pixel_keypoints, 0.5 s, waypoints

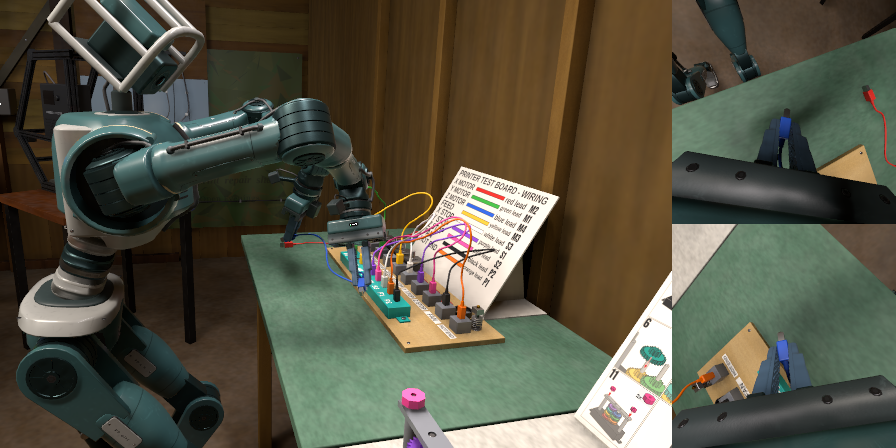R 50 109 1012, 9 97 -22, -96 14 23, 13. L -115 26 1301, -34 82 47, 36 -35 87, 13. Base. Camera 467, 3 -97 -25

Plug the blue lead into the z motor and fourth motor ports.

R501449513522530555515530561 L461436506473499493473505501
